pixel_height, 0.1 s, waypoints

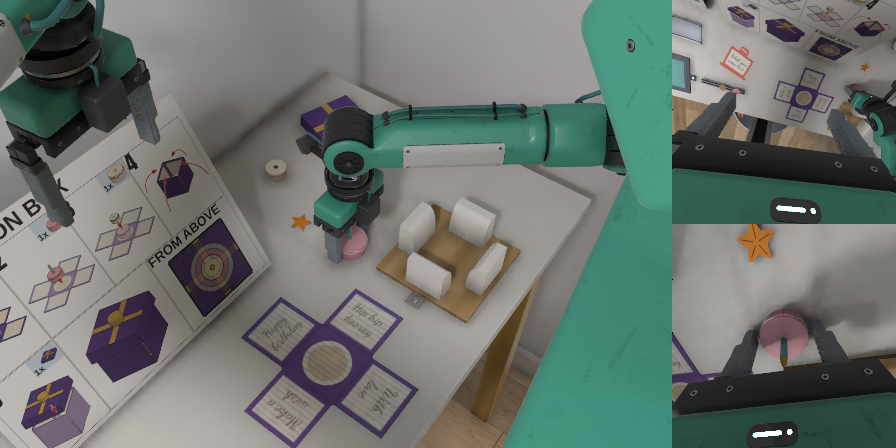R 2 867 681, -1 100 0, 61 1 80, 65. L -225 475 460, 0 100 0, 51 0 86, 110. Base. Camera 885, -2 77 63, 100 2 0

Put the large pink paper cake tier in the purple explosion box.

R348238018500500499494 L105169410500500500500 B500500500
